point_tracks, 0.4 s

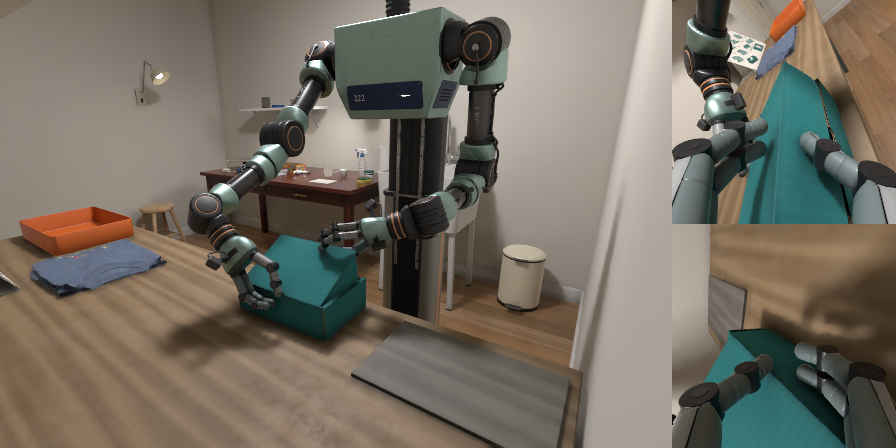R -134 150 748, 66 73 -18, -64 67 37, 20, tips 0 -19 146, 12 18 146, -12 19 147. L -16 53 828, -91 30 30, 41 48 78, 29, tips 0 23 144, 12 -23 145, -12 -23 146. Base. Camera 1230, -2 -96 -29
0: (235.5, 252.0, 0.770)
1: (276.2, 289.4, 0.740)
2: (265.0, 301.1, 0.755)
3: (0.000, -0.019, 0.146)
4: (0.012, 0.018, 0.146)
5: (-0.012, 0.019, 0.147)
10: (377.1, 230.6, 0.792)
11: (332.3, 250.4, 0.847)
12: (323.1, 241.3, 0.809)
13: (0.000, 0.023, 0.144)
14: (0.012, -0.023, 0.145)
15: (-0.012, -0.023, 0.146)
base: (0.000, 0.000, 0.000)

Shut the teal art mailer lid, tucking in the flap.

0: (235.9, 252.5, 0.771)
1: (276.7, 289.9, 0.741)
2: (265.6, 301.3, 0.756)
3: (0.000, -0.019, 0.145)
5: (-0.012, 0.017, 0.147)
10: (378.8, 241.4, 0.809)
11: (332.2, 260.7, 0.854)
12: (323.8, 244.7, 0.813)
13: (0.000, 0.030, 0.146)
14: (0.012, -0.026, 0.147)
15: (-0.012, -0.026, 0.147)
